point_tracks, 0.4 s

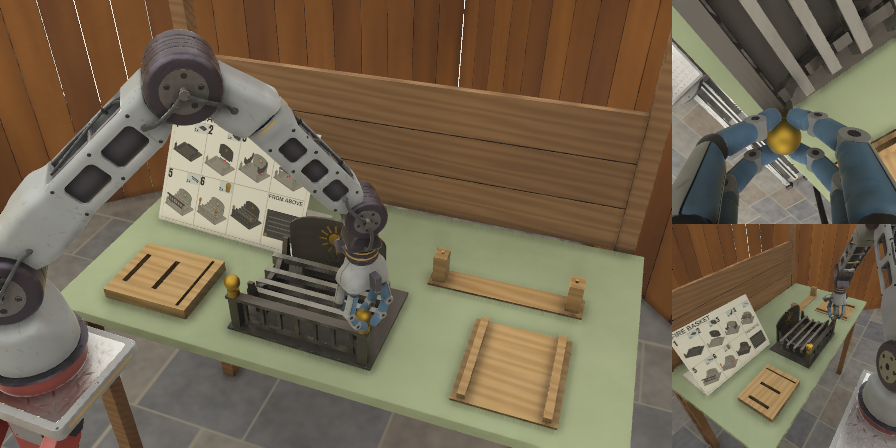R 52 177 1321, 4 81 59, 85 -33 40, 4, tips 19 -10 145, 18 11 145, -18 11 145, -18 -11 145. Base. Camera 1057, -4 -80 -59
0: (361.3, 267.4, 1.250)
1: (356.9, 318.0, 1.316)
2: (367.5, 313.0, 1.326)
3: (0.019, -0.010, 0.145)
4: (0.018, 0.011, 0.145)
5: (-0.018, 0.011, 0.145)
6: (-0.018, -0.011, 0.145)
base: (0.000, 0.000, 0.000)

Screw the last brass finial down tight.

0: (360.9, 266.2, 1.250)
1: (356.8, 313.1, 1.324)
2: (366.5, 315.8, 1.317)
3: (0.018, -0.004, 0.144)
4: (0.018, 0.002, 0.142)
5: (-0.018, 0.001, 0.141)
6: (-0.018, -0.003, 0.142)
